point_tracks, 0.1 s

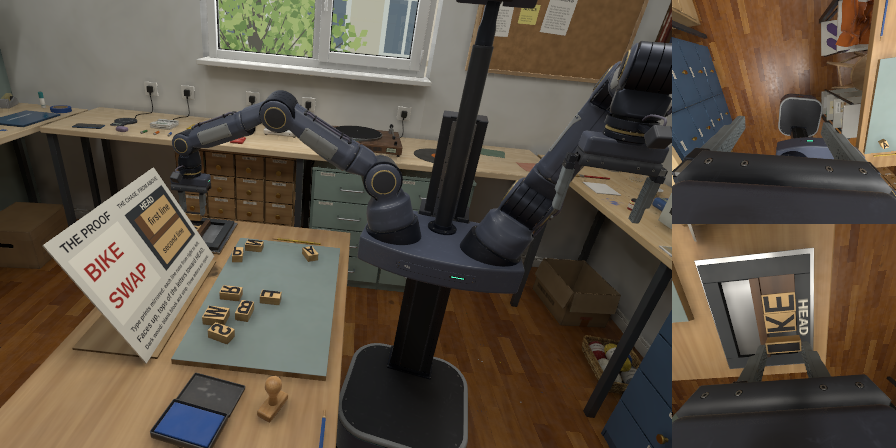R -459 -45 1314, -8 89 46, -99 -10 1, 49. L 441 -27 691, -8 89 45, -96 -20 21, 110. Base. Camera 667, 8 -89 -45
0: (189.4, 174.1, 1.259)
1: (203.1, 210.2, 1.313)
2: (181.7, 208.1, 1.314)
10: (624.0, 137.4, 0.637)
11: (554.3, 200.0, 0.705)
12: (638.2, 214.4, 0.678)
base: (0.000, 0.000, 0.000)

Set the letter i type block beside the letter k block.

0: (189.4, 175.3, 1.261)
1: (202.5, 211.3, 1.315)
2: (182.1, 209.2, 1.316)
10: (624.1, 137.4, 0.637)
11: (554.3, 199.9, 0.705)
12: (638.2, 214.5, 0.678)
